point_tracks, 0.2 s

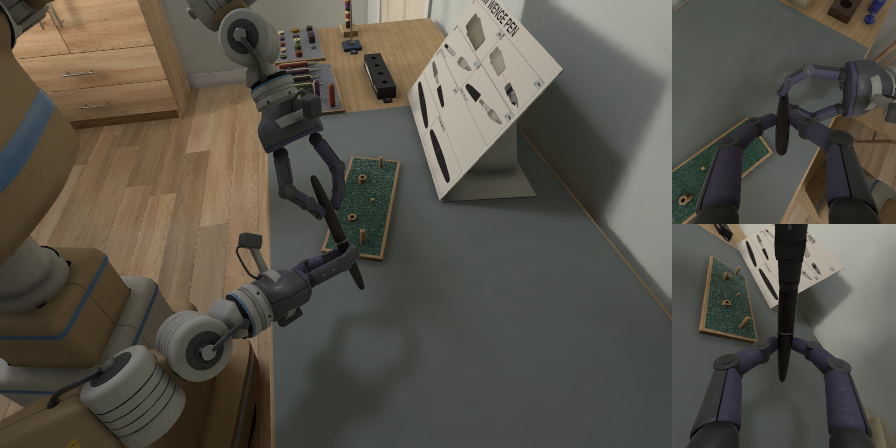R 11 42 579, 71 -38 59, 59 -14 -79, 10, tips 0 -13 145, 0 14 146. L -16 -27 567, 40 90 19, -75 44 -49, 12, tips 0 13 146, 0 -15 146. Base. Camera 560, -5 -69 -72
0: (276.5, 292.4, 0.508)
1: (336.6, 253.1, 0.591)
2: (349.4, 251.4, 0.567)
3: (0.000, -0.013, 0.145)
4: (0.000, 0.014, 0.146)
10: (287.8, 123.8, 0.544)
11: (315.2, 208.7, 0.559)
12: (332.5, 199.3, 0.575)
13: (0.000, 0.013, 0.146)
14: (0.000, -0.015, 0.146)
base: (0.000, 0.000, 0.000)

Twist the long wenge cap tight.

0: (276.4, 292.7, 0.508)
1: (338.6, 253.2, 0.587)
2: (347.1, 252.1, 0.571)
3: (0.000, 0.007, 0.135)
4: (0.000, -0.015, 0.130)
10: (288.2, 122.8, 0.543)
11: (318.6, 206.1, 0.563)
12: (329.7, 200.1, 0.572)
13: (0.000, 0.005, 0.143)
14: (0.000, -0.003, 0.142)
